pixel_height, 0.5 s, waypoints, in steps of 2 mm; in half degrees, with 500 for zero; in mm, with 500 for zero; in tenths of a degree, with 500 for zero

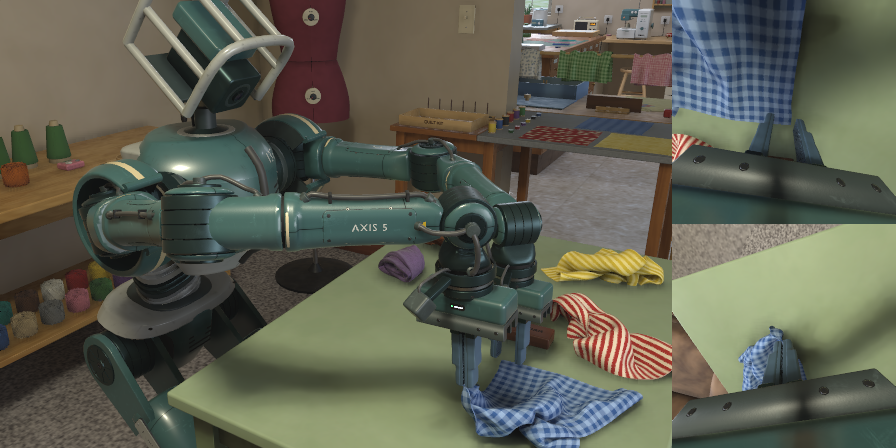R 155 460 683, 7 100 0, -83 6 56, 1. L 257 538 860, 3 100 -3, -79 4 61, 28. Base. Camera 1362, -1 35 94, 100 2 0

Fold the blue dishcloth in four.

R466374451500500500499 L506357405500500500500 B500500500
